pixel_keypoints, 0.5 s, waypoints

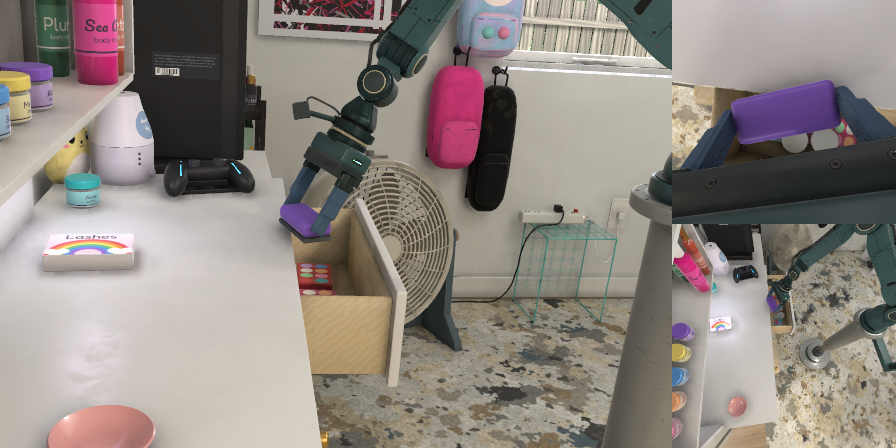R -46 -14 1106, -50 87 7, -43 -32 85, 99. Camera 1163, 7 -94 -32

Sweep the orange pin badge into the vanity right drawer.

R498347574483465596471437588
